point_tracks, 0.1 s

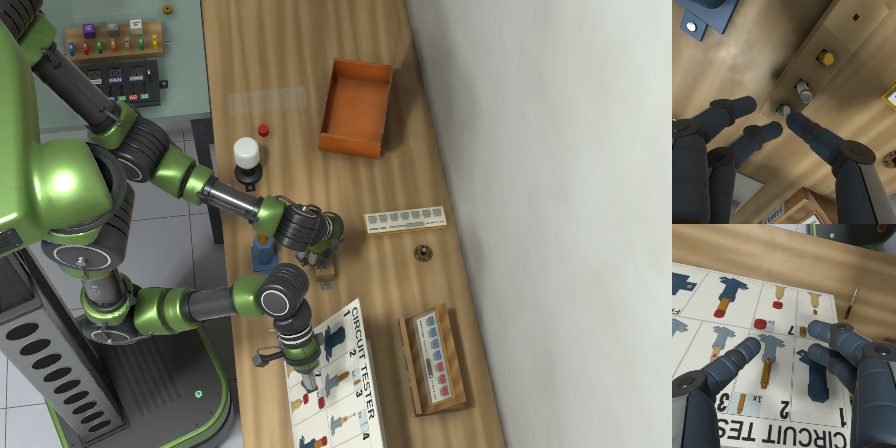R -69 271 1662, -4 45 89, -41 -82 39, 42, tips 0 -30 145, 12 29 147, -12 29 146. L -29 70 1948, -3 45 89, 78 -55 30, 14, tips 0 11 146, 12 -32 147, -12 -8 146. Camera 2705, 4 -45 -89
0: (298.6, 346.2, 1.555)
1: (304.9, 381.4, 1.650)
2: (291.9, 352.5, 1.674)
3: (0.000, -0.030, 0.145)
4: (0.012, 0.029, 0.147)
5: (-0.012, 0.029, 0.146)
10: (323.2, 230.7, 1.841)
11: (328.0, 250.4, 1.953)
12: (316.0, 258.8, 1.943)
13: (0.000, 0.011, 0.146)
14: (0.012, -0.032, 0.147)
15: (-0.012, -0.008, 0.146)

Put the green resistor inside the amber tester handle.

0: (298.2, 346.2, 1.554)
1: (304.6, 381.4, 1.649)
2: (291.6, 352.5, 1.674)
4: (0.012, 0.030, 0.147)
5: (-0.012, 0.028, 0.146)
10: (317.9, 218.3, 1.795)
11: (323.2, 239.1, 1.908)
12: (310.7, 247.8, 1.898)
13: (0.000, 0.010, 0.146)
14: (0.012, -0.033, 0.147)
15: (-0.012, -0.010, 0.147)
